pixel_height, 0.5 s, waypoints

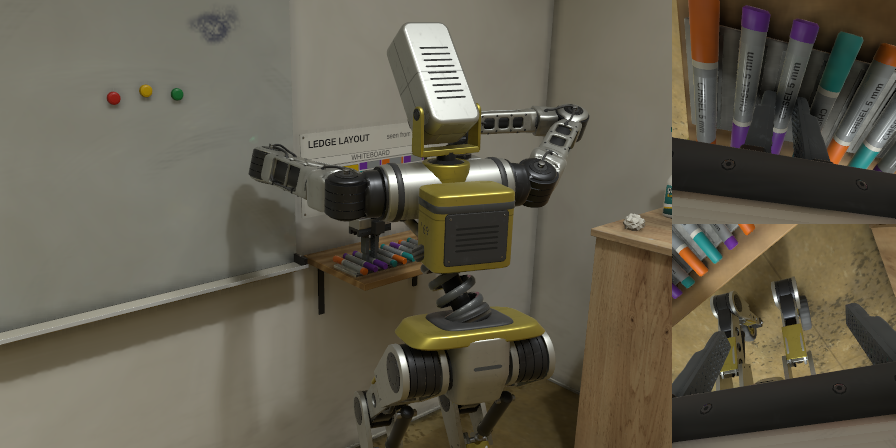R 313 424 1656, 0 100 0, 97 0 24, 110. L 87 583 1685, 0 100 0, 81 0 59, 17. Base. Camera 608, 0 28 96, 100 1 0

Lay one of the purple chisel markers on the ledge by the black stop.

R456202184 L361242067497516505494 B500500500
